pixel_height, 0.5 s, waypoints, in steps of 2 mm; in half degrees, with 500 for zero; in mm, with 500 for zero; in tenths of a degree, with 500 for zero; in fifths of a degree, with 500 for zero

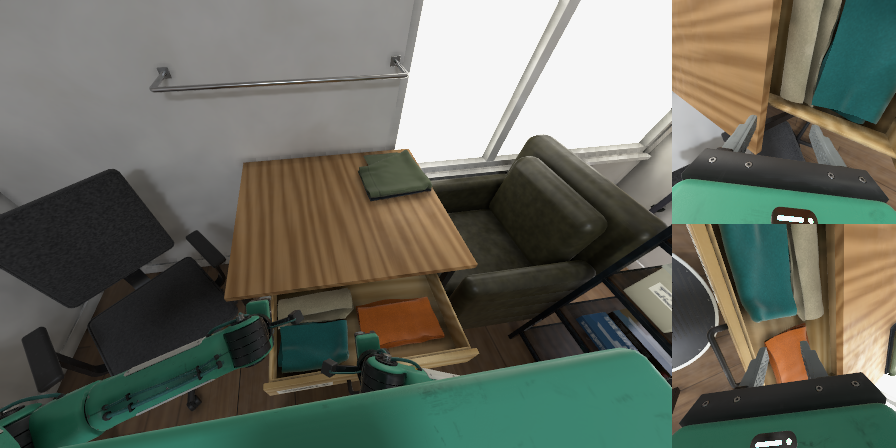R 64 702 200, -8 84 54, -11 -54 83, 47. L -183 693 277, -7 82 56, 12 57 -81, 78. Base. Head -9 49. Camera 1546, 0 75 66, 100 0 0

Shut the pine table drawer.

R372371411506500501492 L255313434506500501503 B500500500 E500500
